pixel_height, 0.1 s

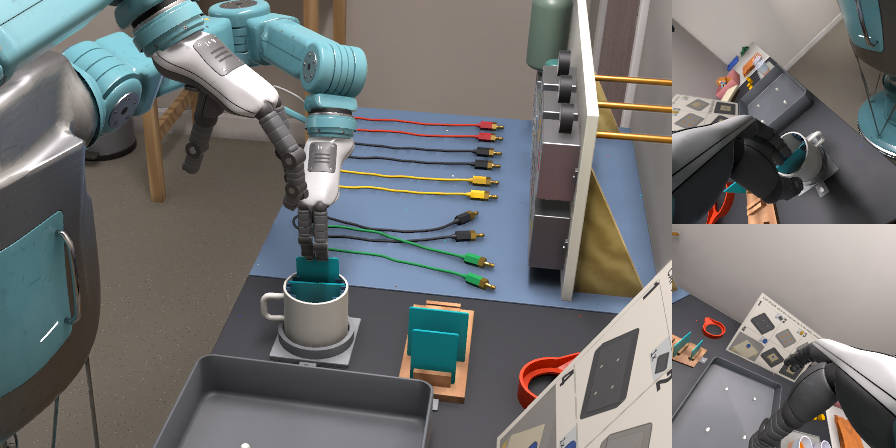R -86 424 823, 0 100 0, 87 0 -49, 96, tips 15 -12 123, 21 106 124, 4 106 125. L -23 662 1100, 2 100 9, 9 -10 99, 30, tips 15 -23 124, 21 -70 125, 4 -67 123. Base. Camera 788, 0 50 87, 100 0 0

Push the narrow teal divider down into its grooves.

R243175363500500500500 L315253105501500501502t500500500i500499501m500496503 B500500500
